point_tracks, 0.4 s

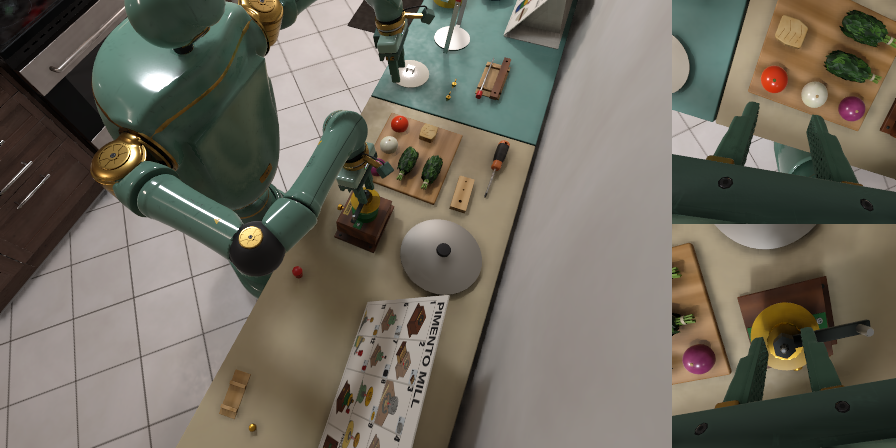R 73 -77 890, 27 51 82, -42 82 -38, 32. L 165 -407 968, 27 48 83, -31 86 -40, 46. Base. Camera 940, -5 -43 -90
0: (353.8, 159.1, 0.792)
1: (369.0, 182.8, 0.900)
2: (360.6, 199.9, 0.880)
10: (390.8, 27.2, 0.868)
11: (394.4, 78.1, 0.955)
12: (400.3, 60.8, 0.981)
base: (0.000, 0.000, 0.000)

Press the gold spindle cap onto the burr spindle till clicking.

0: (352.0, 153.3, 0.777)
1: (367.7, 178.2, 0.885)
2: (359.1, 195.4, 0.865)
10: (390.7, 27.2, 0.868)
11: (394.4, 78.0, 0.955)
12: (400.3, 60.7, 0.981)
